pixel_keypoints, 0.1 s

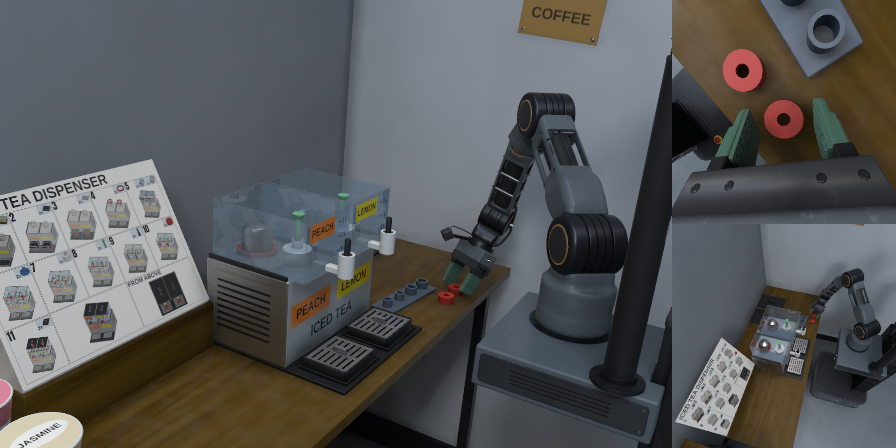R 303 148 1780, -49 87 6, -47 -32 82, 58. Base. Camera 733, 6 -94 -33

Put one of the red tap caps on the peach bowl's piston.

R644527500630599501611580501 B500500500
